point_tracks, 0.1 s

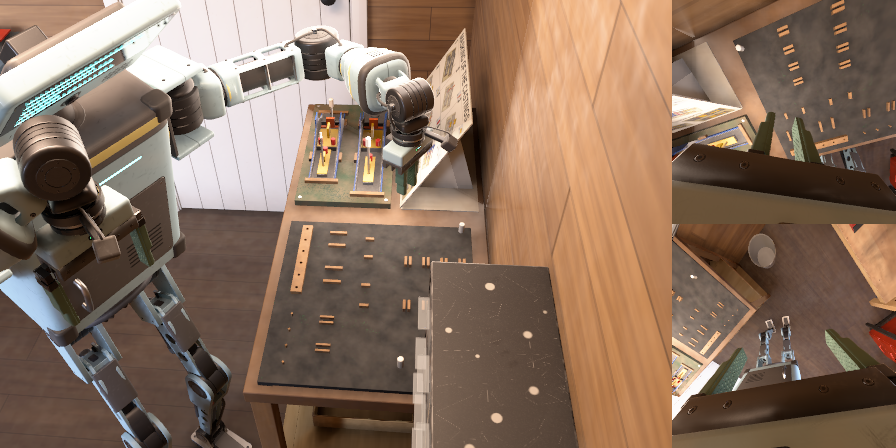R -291 78 843, 5 71 70, -61 58 -54, 110. L 148 -83 1375, 5 71 70, -63 57 -53, 26. Base. Camera 1124, -5 -71 -70
0: (77.9, 216.3, 0.758)
1: (147.1, 253.0, 0.878)
2: (65.8, 316.5, 0.808)
10: (407.4, 137.2, 1.291)
11: (399.4, 189.0, 1.363)
12: (411.8, 177.3, 1.388)
base: (0.000, 0.000, 0.000)

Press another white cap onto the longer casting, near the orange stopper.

0: (77.8, 216.3, 0.758)
1: (147.0, 252.9, 0.878)
2: (65.8, 316.4, 0.808)
10: (406.8, 158.3, 1.264)
11: (398.7, 210.2, 1.336)
12: (411.3, 197.9, 1.360)
